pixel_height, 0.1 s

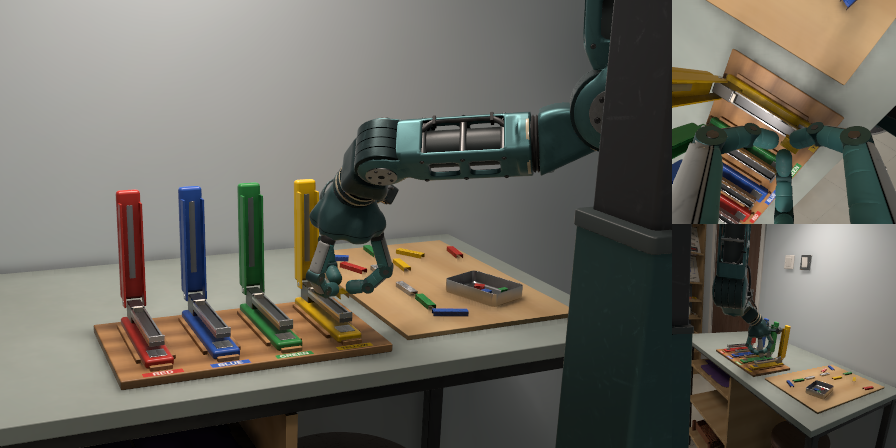R 15 402 1188, -8 98 19, 39 21 -90, 15, tips 0 -16 135, 14 8 136, -14 8 136. Base. Camera 473, 1 25 97, 100 -3 0

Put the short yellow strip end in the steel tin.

R341284078500505500498t500500500i499499500m502499500 B500500500
